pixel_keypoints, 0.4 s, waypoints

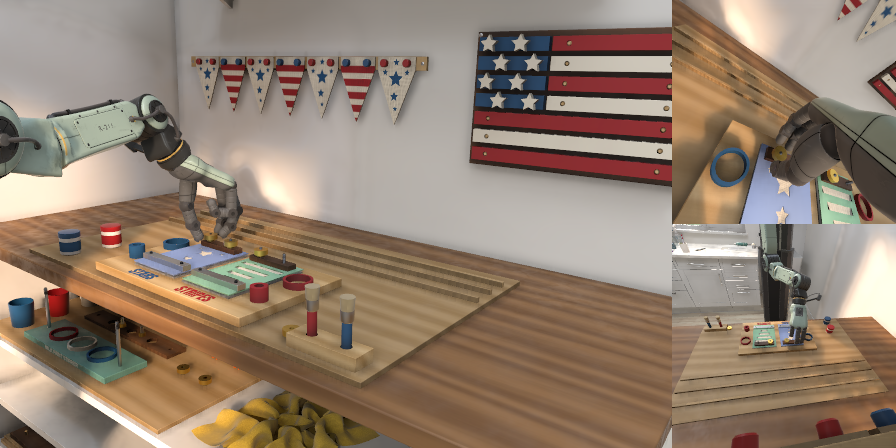R -251 12 1206, 1 97 26, 78 -17 60, 29, tips 20 32 149, 31 80 150, 8 80 150, -13 48 79. Base. Camera 380, 2 -97 -24

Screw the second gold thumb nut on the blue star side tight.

R371420499367512497381504504t500500500i500499500m500500500r499500499 B500500500
